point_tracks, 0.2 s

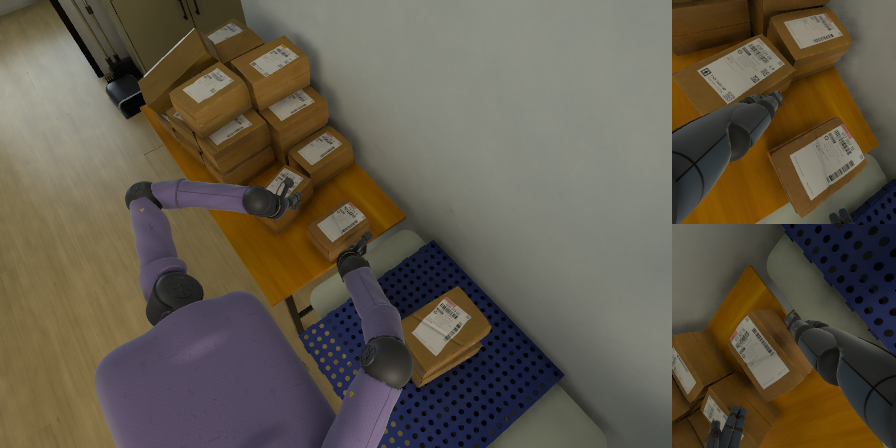R 7 37 1208, -54 -58 61, 46 41 79, 27, tips 51 88 63, 26 130 84, 7 130 84. L -78 -26 1250, 81 42 42, 32 29 -90, 26, tips 51 -88 63, 26 -129 84, 7 -129 84. Camera 1198, -4 -51 -86
0: (362.8, 264.2, 1.134)
1: (333.6, 233.3, 1.190)
2: (341.4, 239.8, 1.226)
3: (0.051, 0.088, 0.063)
4: (0.026, 0.130, 0.084)
5: (0.007, 0.130, 0.084)
10: (271.1, 194.9, 1.199)
11: (309.7, 215.9, 1.229)
12: (305.5, 211.6, 1.270)
13: (0.051, -0.088, 0.063)
14: (0.026, -0.129, 0.084)
15: (0.007, -0.129, 0.084)

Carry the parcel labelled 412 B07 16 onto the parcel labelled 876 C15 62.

0: (362.9, 264.2, 1.134)
1: (333.8, 233.3, 1.189)
2: (341.5, 239.8, 1.226)
3: (0.051, 0.088, 0.064)
10: (269.3, 195.1, 1.212)
11: (307.6, 215.8, 1.242)
12: (303.5, 211.6, 1.283)
13: (0.051, -0.088, 0.064)
